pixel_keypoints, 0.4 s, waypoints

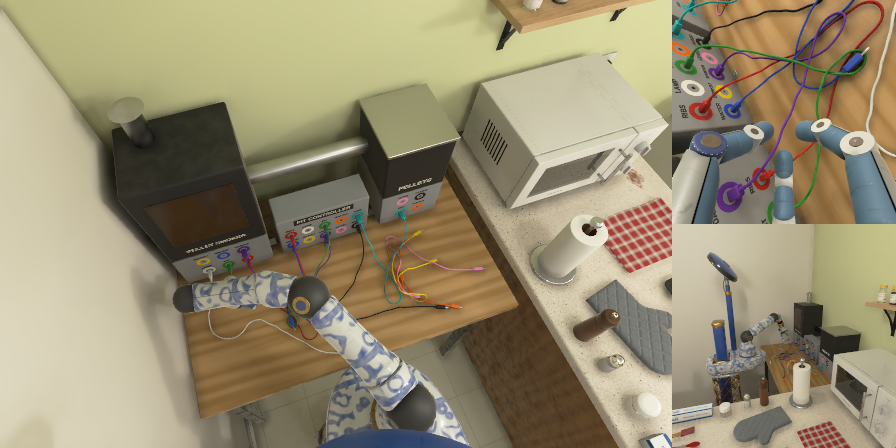R -234 193 1264, 54 2 84, -60 72 36, 24, tips 0 -20 147, 18 10 147, -18 10 146. Base. Camera 1335, -1 -49 -87

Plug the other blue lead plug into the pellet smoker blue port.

R403593503441599488428608496t500500500i500500500m500500500 B500500500
